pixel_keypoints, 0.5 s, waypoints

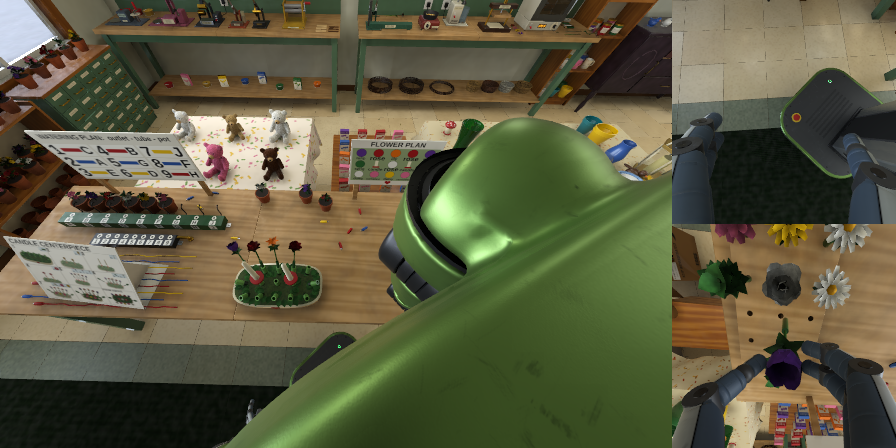R 529 49 881, -3 40 92, -99 13 -9, 37, tips 0 -28 145, 12 27 146, -12 26 146. L -254 712 856, 5 9 100, 98 16 -6, 126, tips 0 75 145, 12 -74 147, -12 -74 147. Base. Head -42 57. Camera 1810, 1 -53 -85

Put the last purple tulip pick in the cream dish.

R608488457592508461584513449t500508498i500492498m500493498 L420816500 B500500500
